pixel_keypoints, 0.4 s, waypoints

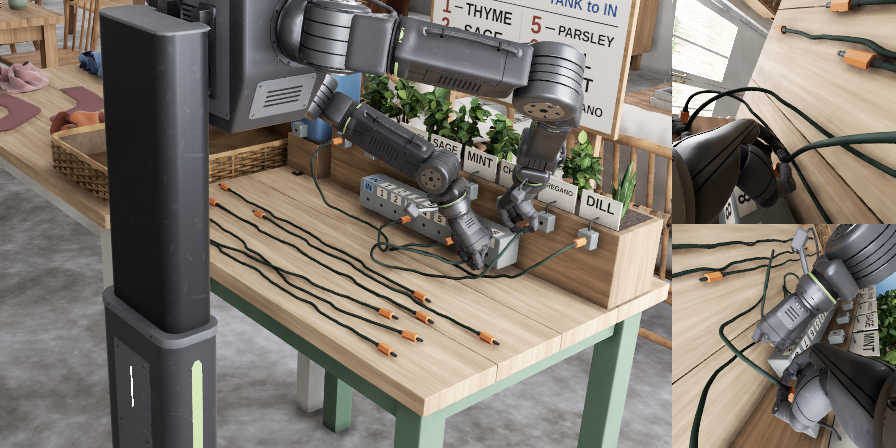R 352 17 1786, 40 83 38, -60 -8 80, 0, tips 14 32 90, 17 46 92, 5 38 53, -9 37 46, -18 35 42. L 257 76 1867, 8 66 75, -63 -55 55, 0, tips 14 -32 90, 16 -46 92, 6 -38 53, -8 -36 46, -18 -35 42. Base. Camera 826, 4 -92 -39

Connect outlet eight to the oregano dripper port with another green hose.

R669430503694515500686514501t502511494i501489494m500500500r500500500l500500500 L632495503626551502634559503t502490494i501510494m500500500r499500500l500500500 B500500500
